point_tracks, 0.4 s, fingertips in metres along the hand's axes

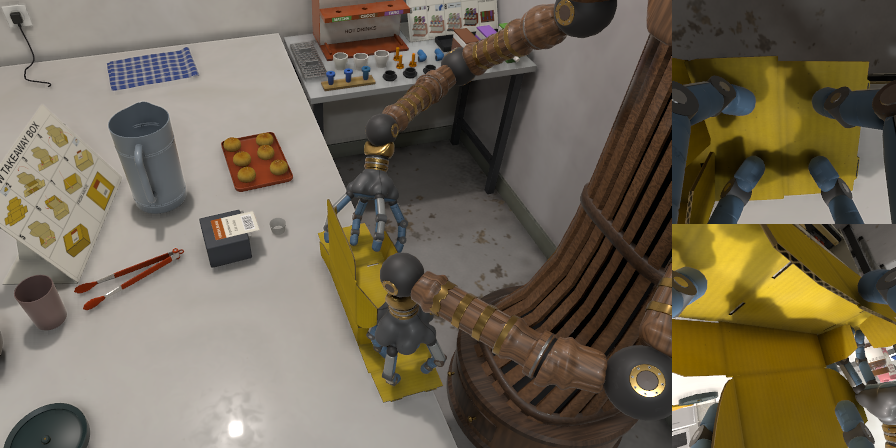R 73 44 1391, -15 99 -1, 26 3 -96, 159, tips 0 -91 180, 88 0 180, 0 87 180, -92 -1 179. L 153 295 1221, 11 72 69, 86 28 -43, 69, tips 0 45 179, 45 0 179, -5 -44 178, -48 -1 179. Base. Camera 1836, 0 -72 -69
0: (371.2, 193.0, 1.393)
1: (353.4, 238.5, 1.478)
2: (376.0, 242.7, 1.305)
3 thumb: (0.000, -0.091, 0.180)
4 index: (0.088, 0.000, 0.180)
5 middle: (0.000, 0.087, 0.180)
6 ring: (-0.092, -0.001, 0.179)
10: (403.5, 325.5, 1.138)
11: (423.8, 365.6, 1.202)
12: (386.7, 350.0, 1.240)
13 thumb: (0.000, 0.045, 0.179)
14 index: (0.045, 0.000, 0.179)
15 middle: (-0.005, -0.044, 0.178)
16 ring: (-0.048, -0.001, 0.179)
base: (0.000, 0.000, 0.000)

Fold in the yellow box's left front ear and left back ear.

0: (370.3, 194.8, 1.397)
1: (353.1, 241.3, 1.476)
2: (379.9, 243.7, 1.310)
3 thumb: (0.000, -0.089, 0.179)
4 index: (0.089, 0.000, 0.179)
5 middle: (0.000, 0.088, 0.179)
6 ring: (-0.088, 0.001, 0.179)
10: (402.2, 328.6, 1.146)
11: (428.4, 369.5, 1.204)
12: (383.4, 351.1, 1.253)
15 middle: (0.002, -0.063, 0.184)
16 ring: (-0.054, 0.002, 0.182)
